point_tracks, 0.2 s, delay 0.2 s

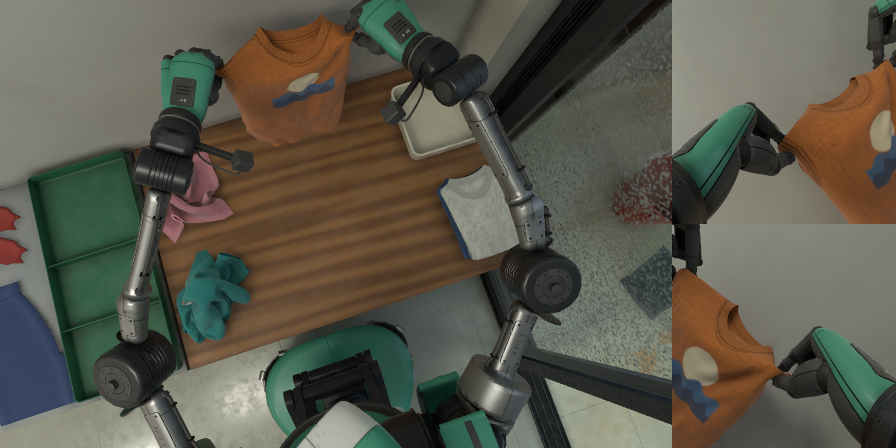R 27 -322 753, -42 -30 86, -54 -68 -50, 0, tips 15 36 125, 17 52 126, 6 45 63, -10 43 56, -22 42 51. L -191 -252 735, 8 -47 88, -10 87 48, 0, tips 15 -36 125, 17 -51 125, 7 -45 63, -10 -43 56, -22 -42 51. Base. Camera 1164, 0 -17 -99
0: (388.3, 23.7, 0.650)
1: (354.2, 34.5, 0.758)
2: (347.9, 23.8, 0.748)
3: (0.015, 0.036, 0.125)
4: (0.017, 0.052, 0.126)
5: (0.006, 0.045, 0.063)
6: (-0.010, 0.043, 0.056)
7: (-0.022, 0.042, 0.051)
10: (190.5, 82.4, 0.630)
11: (217.4, 73.9, 0.740)
12: (217.1, 61.2, 0.730)
13: (0.015, -0.036, 0.125)
14: (0.017, -0.051, 0.125)
15: (0.007, -0.045, 0.063)
16: (-0.010, -0.043, 0.056)
17: (-0.022, -0.042, 0.051)
base: (0.000, 0.000, 0.000)

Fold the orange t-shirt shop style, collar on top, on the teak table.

0: (388.2, 23.8, 0.651)
1: (354.1, 34.5, 0.759)
2: (347.8, 23.8, 0.749)
3: (0.017, 0.058, 0.118)
4: (0.020, 0.032, 0.118)
6: (-0.011, 0.043, 0.056)
7: (-0.021, 0.041, 0.051)
10: (190.5, 82.5, 0.630)
11: (217.4, 74.2, 0.740)
12: (217.1, 61.2, 0.731)
13: (0.017, -0.056, 0.117)
14: (0.021, -0.032, 0.117)
16: (-0.011, -0.043, 0.056)
17: (-0.021, -0.041, 0.051)
